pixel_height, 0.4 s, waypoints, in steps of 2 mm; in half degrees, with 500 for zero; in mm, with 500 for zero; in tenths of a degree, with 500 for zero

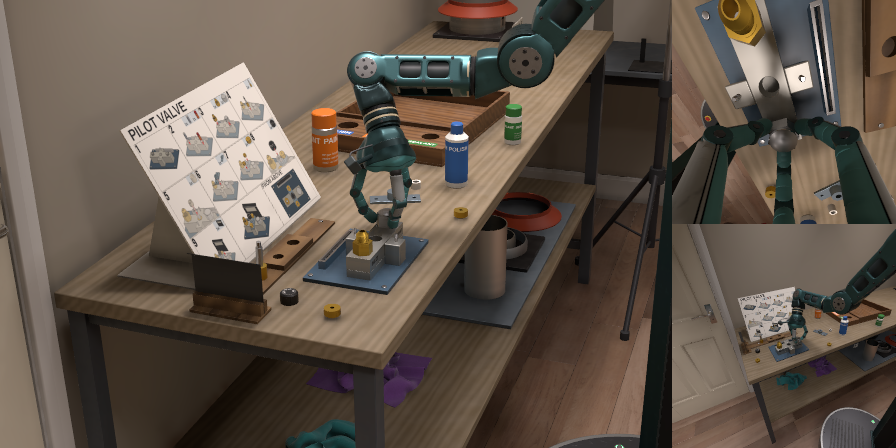R 63 720 1665, 0 100 0, -36 0 93, 31, tips 0 -25 152, 20 12 152, -21 12 152. Base. Camera 1636, -1 40 91, 100 3 0

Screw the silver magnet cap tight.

R386214458500603500483t500513494i484491492m515491492 B500500500
